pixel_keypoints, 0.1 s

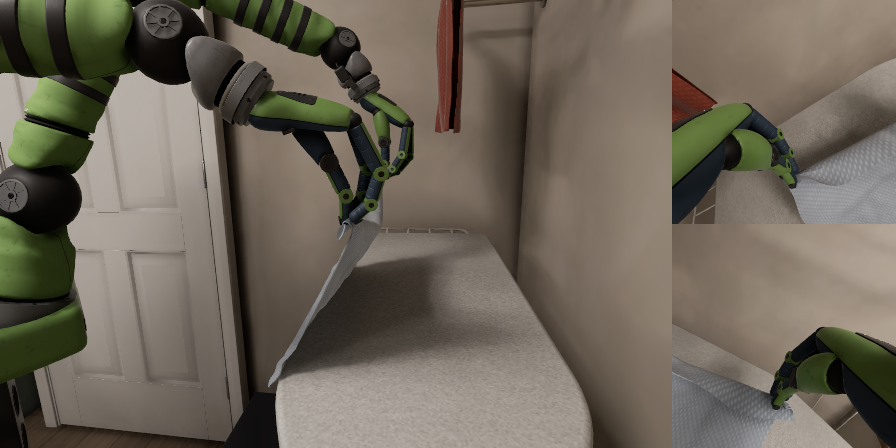R 15 -15 484, 33 88 34, 94 -29 -18, 0, tips 15 35 146, 23 45 143, 6 47 143. L 95 -101 833, -7 97 24, -98 -11 16, 0, tips 14 -32 146, 23 -43 144, 6 -45 144. Camera 1195, -4 -97 -23

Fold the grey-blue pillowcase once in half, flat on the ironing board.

R501388497547527495563515494t501509499i499495498m500497499 L582350495570443495580445495t501491500i498504498m500504498
